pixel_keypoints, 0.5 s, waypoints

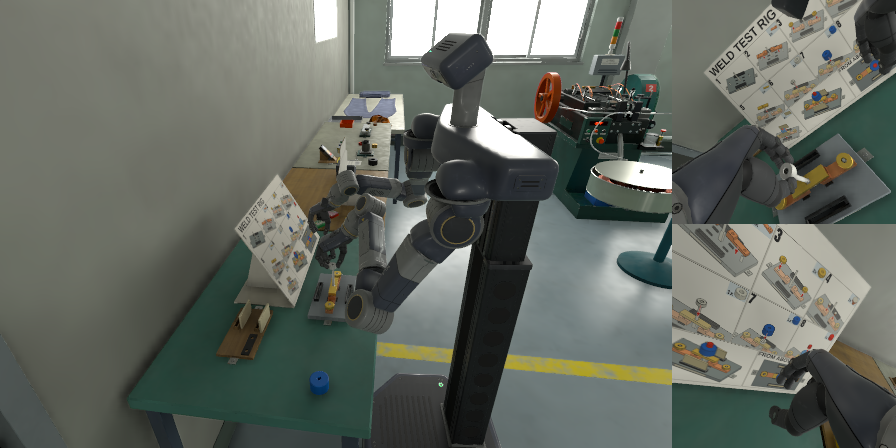R -59 24 1417, 2 88 47, -84 -24 49, 31, tips 15 24 124, 23 70 126, 6 70 126, -10 40 66, -21 39 59. L -10 124 1186, 2 88 47, 99 5 -13, 17, tips 15 -31 124, 24 -61 126, 6 -63 125, -10 -43 56, -22 -42 51. Base. Camera 805, -2 -88 -47

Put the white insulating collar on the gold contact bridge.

R482465500t500501500i500500500m500500500r500500500l500500500 L496513502499562503493562502t501487497i498509497m500506498r500500500l500500500 B500500500
